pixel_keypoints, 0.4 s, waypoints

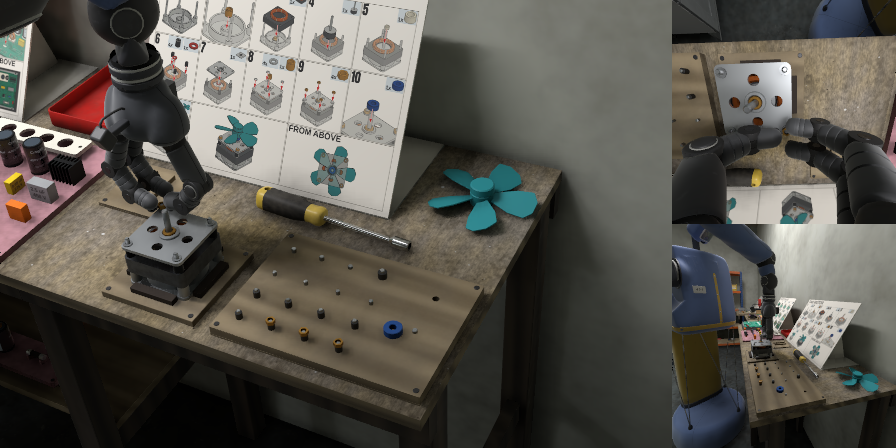R -214 -25 1198, 7 79 61, -83 -29 47, 3, tips 0 -14 158, 15 11 159, -15 12 160. Camera 766, -7 -78 -62

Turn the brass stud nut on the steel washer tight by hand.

R310346502339463509315470496t500497500i500504502m500503501
